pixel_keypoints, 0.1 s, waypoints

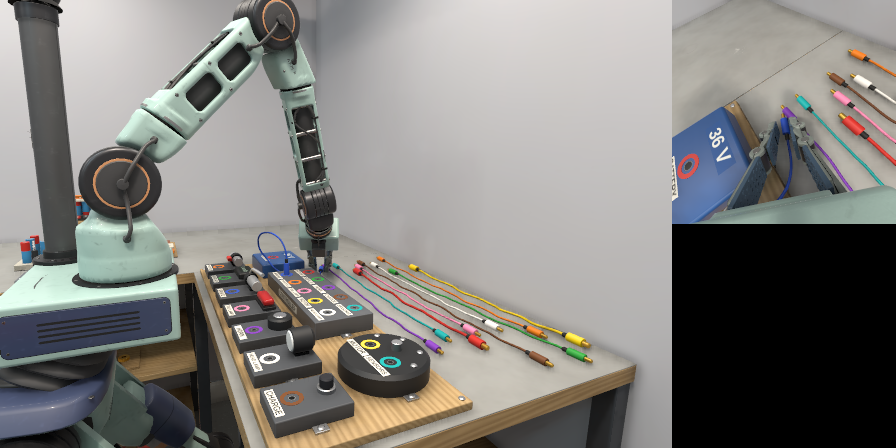R -43 112 1084, -1 57 82, 100 1 1, 20. Base. Camera 309, 1 -99 -17

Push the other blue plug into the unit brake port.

R483524500475559500493561500 B500500500
